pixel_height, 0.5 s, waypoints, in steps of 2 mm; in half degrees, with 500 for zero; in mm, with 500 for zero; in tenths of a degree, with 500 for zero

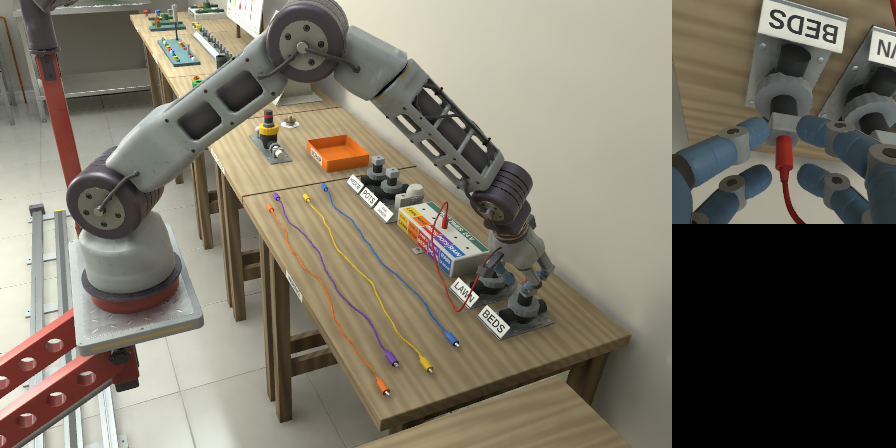R 367 638 894, 39 86 32, -64 1 77, 17, tips 18 -17 146, 18 16 147, -18 16 146, -18 -17 146. Base. Camera 1602, 1 51 86, 100 -2 0

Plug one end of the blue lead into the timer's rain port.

R511248523466465530510t500495500i500505500m500505500r500495500 B500500500
